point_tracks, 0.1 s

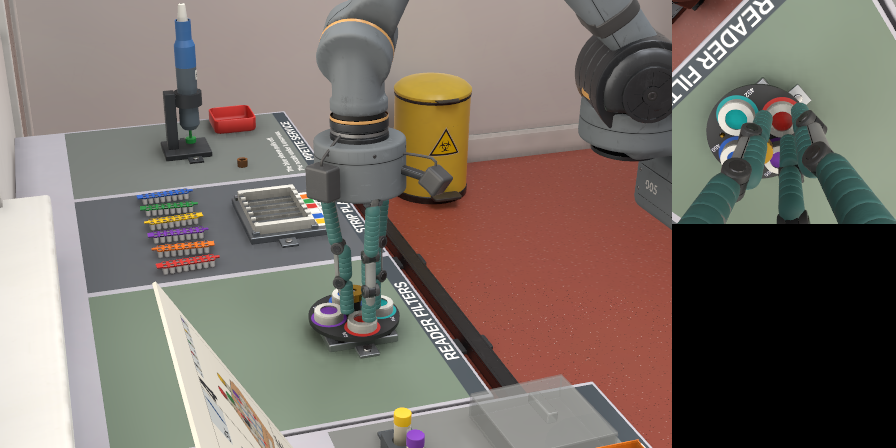R 31 91 1171, 3 93 36, 31 33 -89, 22. Camera 643, 0 -90 -43
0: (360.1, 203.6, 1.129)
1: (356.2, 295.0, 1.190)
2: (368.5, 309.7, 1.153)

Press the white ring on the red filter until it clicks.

0: (363.1, 211.0, 1.122)
1: (356.7, 298.1, 1.190)
2: (367.9, 314.1, 1.157)
